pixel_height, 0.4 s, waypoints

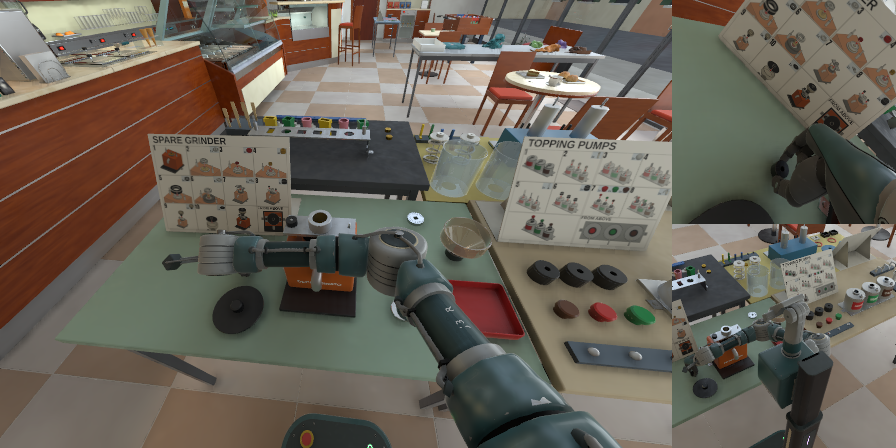R -249 535 347, 0 100 -1, -17 1 98, 10, tips 14 30 124, 15 64 125, 7 45 63, -10 43 55, -22 42 50. Base. Head 6 46. Camera 555, 0 72 69, 100 0 0

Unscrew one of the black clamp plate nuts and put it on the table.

R246267018500500500490t502516495i503485495m500500500r500499500l501500500 B500499500
